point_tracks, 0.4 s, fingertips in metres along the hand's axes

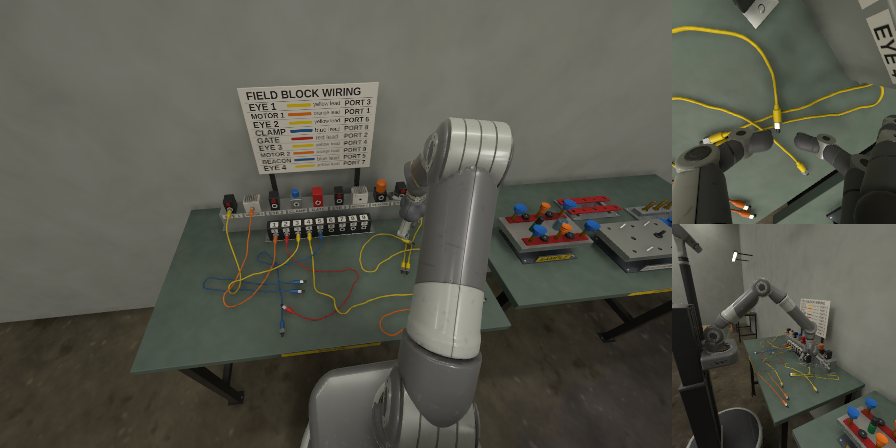R 284 22 989, 12 63 77, 62 -65 44, 25, tips 0 -25 158, 30 124 157, 0 23 160, -30 125 157. Base. Head -8 47. Camera 815, 0 -68 -73
0: (413.1, 207.5, 0.896)
1: (406.6, 232.6, 0.979)
2: (412.4, 224.9, 0.998)
3 thumb: (0.000, -0.025, 0.158)
4 index: (0.030, 0.124, 0.157)
5 middle: (0.000, 0.023, 0.160)
6 ring: (-0.030, 0.125, 0.157)
base: (0.000, 0.000, 0.000)
head: (-0.138, 0.822)

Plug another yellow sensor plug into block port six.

0: (409.9, 216.0, 0.927)
1: (403.9, 239.7, 1.009)
2: (409.7, 232.3, 1.028)
4 index: (0.030, 0.125, 0.157)
